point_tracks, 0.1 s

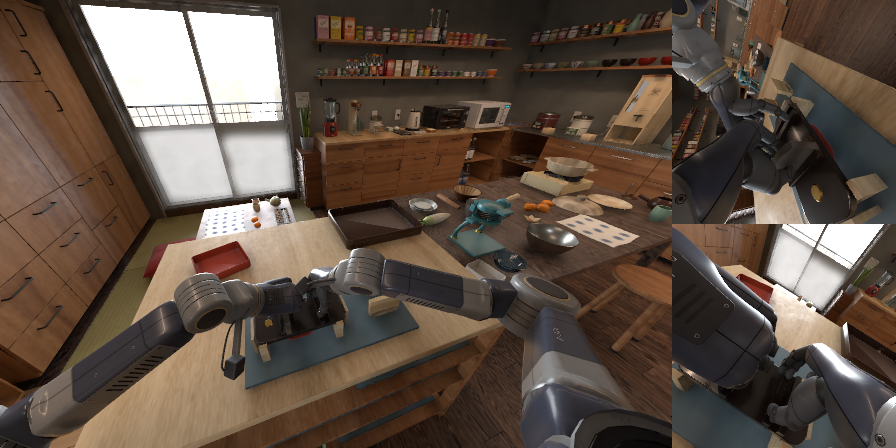R -50 203 579, -20 85 49, -41 -52 75, 46, tips 16 16 124, 24 77 126, 7 77 125, -10 40 66, -22 39 60. L -126 211 551, -16 47 87, -95 17 -26, 6, tips 15 -37 124, 19 -57 125, 4 -58 125, -12 -58 122, -27 -54 110. Base. Head -10 33. Camera 588, 0 -84 -55
0: (323.7, 266.5, 0.521)
1: (320.1, 312.1, 0.554)
2: (311.3, 292.1, 0.603)
3: (0.016, 0.016, 0.124)
4: (0.024, 0.077, 0.126)
5: (0.007, 0.077, 0.125)
6: (-0.010, 0.040, 0.066)
7: (-0.022, 0.039, 0.060)
10: (281.5, 300.5, 0.447)
11: (278.7, 310.0, 0.548)
12: (289.3, 307.1, 0.555)
13: (0.015, -0.037, 0.124)
14: (0.019, -0.057, 0.125)
15: (0.004, -0.058, 0.125)
16: (-0.012, -0.058, 0.122)
17: (-0.027, -0.054, 0.110)
base: (0.000, 0.000, 0.000)
head: (-0.178, 0.580)

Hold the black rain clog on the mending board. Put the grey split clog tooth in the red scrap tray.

0: (324.2, 273.2, 0.531)
1: (320.8, 317.5, 0.565)
2: (312.1, 297.4, 0.614)
3: (0.015, 0.016, 0.126)
5: (0.006, 0.077, 0.126)
6: (-0.010, 0.041, 0.066)
7: (-0.021, 0.039, 0.059)
10: (281.2, 299.6, 0.448)
11: (279.6, 309.0, 0.550)
12: (287.8, 306.7, 0.555)
13: (0.021, -0.073, 0.103)
14: (0.019, -0.034, 0.114)
15: (0.005, -0.045, 0.119)
16: (-0.012, -0.051, 0.119)
